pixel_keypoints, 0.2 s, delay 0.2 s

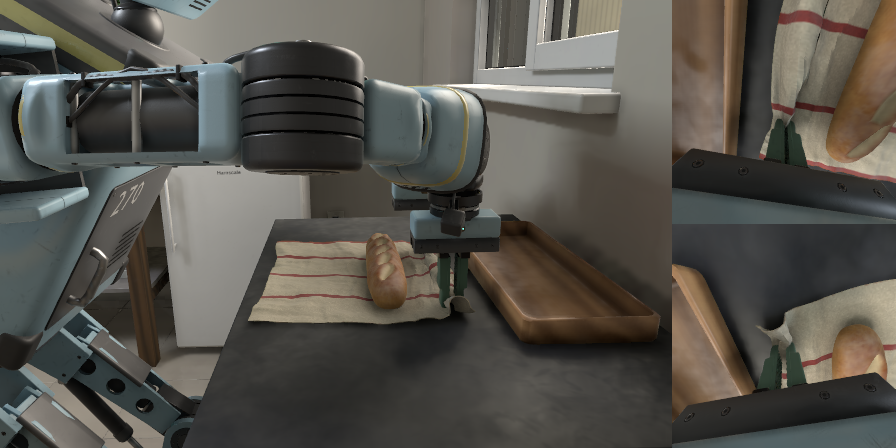R 160 102 714, 3 96 28, -100 3 2, 8. L 159 40 933, 3 96 27, -100 3 2, 2. Base. Camera 309, -2 -96 -27

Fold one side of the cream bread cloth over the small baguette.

R614486500620610501602611500 L585437502576534502591533502 B500500500
